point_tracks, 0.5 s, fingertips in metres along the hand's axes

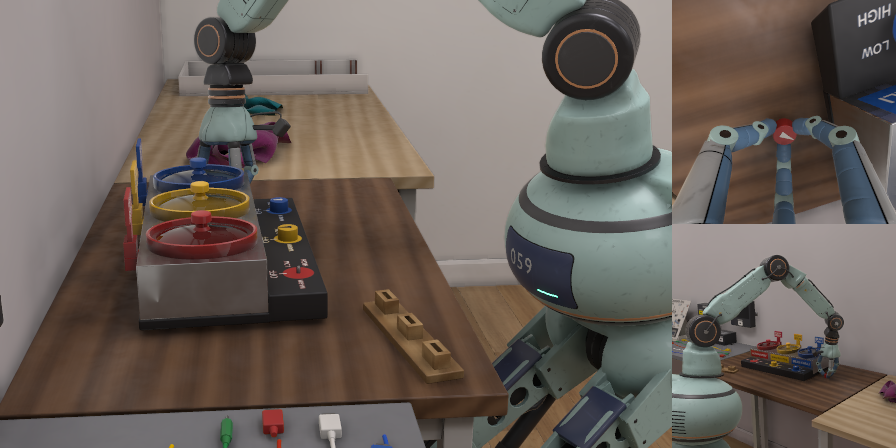R -173 -43 1481, 1 98 18, -64 15 -75, 22, tips 0 -18 146, 17 10 146, -17 9 146. Base. Camera 456, 0 -95 -32
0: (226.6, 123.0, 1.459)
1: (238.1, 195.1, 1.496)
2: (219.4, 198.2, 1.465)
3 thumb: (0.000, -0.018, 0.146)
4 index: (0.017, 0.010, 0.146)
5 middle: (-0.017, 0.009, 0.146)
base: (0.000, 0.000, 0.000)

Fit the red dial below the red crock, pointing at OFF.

0: (228.8, 74.3, 1.408)
1: (237.3, 150.6, 1.440)
2: (224.3, 152.0, 1.421)
3 thumb: (0.000, -0.006, 0.140)
4 index: (0.001, 0.001, 0.137)
5 middle: (0.000, 0.000, 0.137)
